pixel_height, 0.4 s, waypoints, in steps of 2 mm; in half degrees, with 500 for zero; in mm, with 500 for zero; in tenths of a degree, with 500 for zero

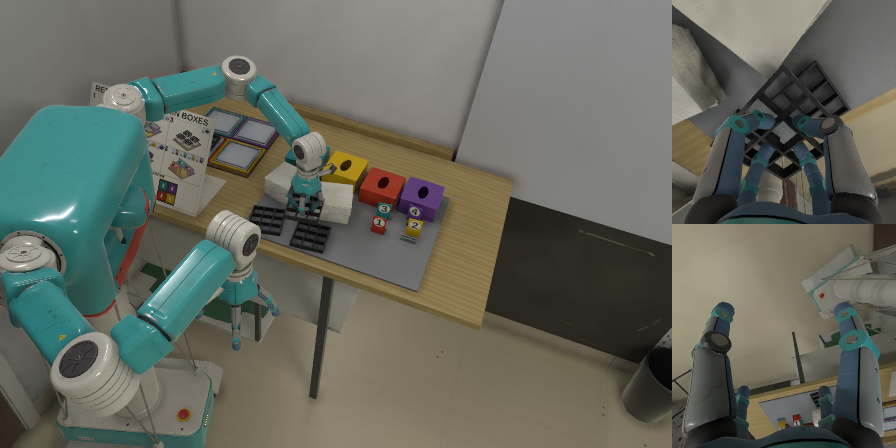R -108 887 638, 0 100 0, -10 0 99, 126, tips 0 -73 124, 73 0 123, 0 73 123, -72 0 123. L 12 1099 1177, 0 100 0, 98 0 -18, 31, tips 0 21 124, 22 0 123, 0 -23 123, -23 0 123. Base. Camera 2023, 7 70 71, 100 -9 0

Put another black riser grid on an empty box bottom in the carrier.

R236311568500500500499t500500500i500500500m500499500r500500500 L274173462499508501485t500493498i492500497m500510497r508500497 B500500500
